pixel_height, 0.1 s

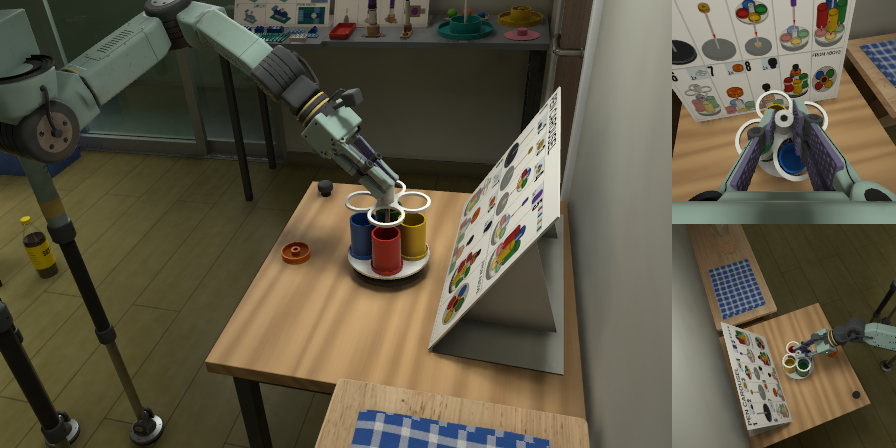R 44 483 844, 66 64 -38, -49 0 -87, 21. Camera 662, -4 56 83, 100 7 0

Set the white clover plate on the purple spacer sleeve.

R383191155500500500492
